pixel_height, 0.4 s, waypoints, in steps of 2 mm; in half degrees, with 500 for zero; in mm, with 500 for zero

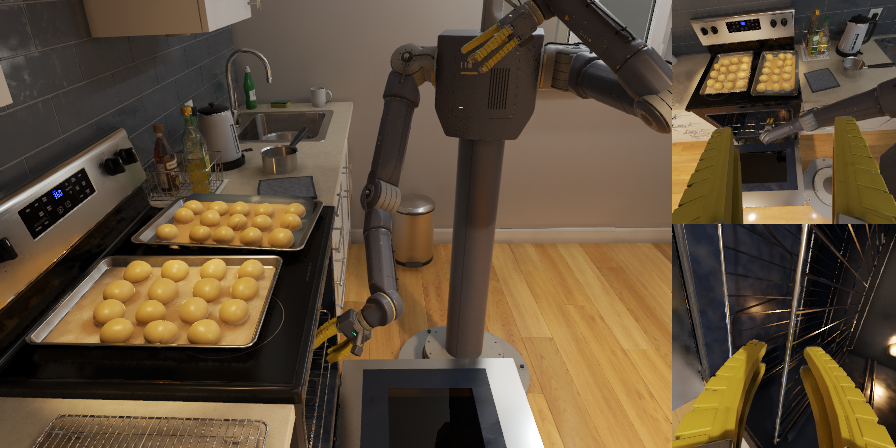R -87 974 1127, -77 64 6, -64 -77 5, 47. L 318 207 1259, -80 60 4, 5 0 100, 110. Camera 1550, -2 45 89, 100 5 0

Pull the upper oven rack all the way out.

R321348288500500500453
